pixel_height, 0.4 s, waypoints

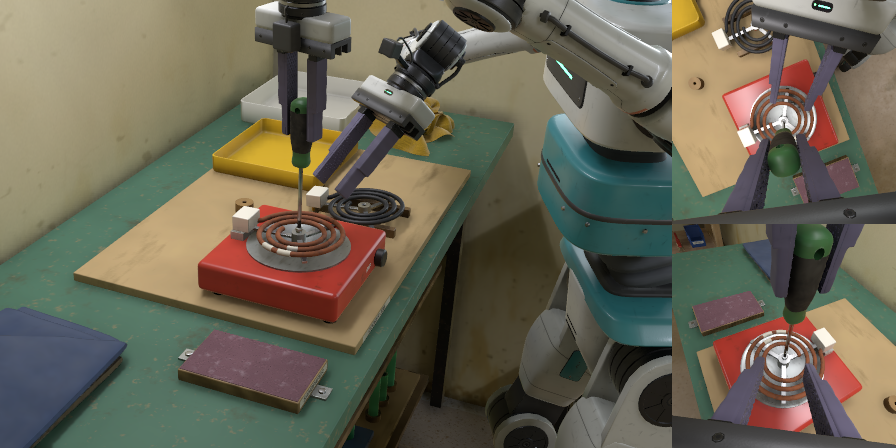R 20 547 1190, -59 70 -39, -55 0 84, 50. L -29 454 1160, 2 100 2, 81 -1 -58, 33. Base. Camera 714, 2 46 89, 100 -4 0

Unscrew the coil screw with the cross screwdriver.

R333180167 L301119273500539500467 B500500500
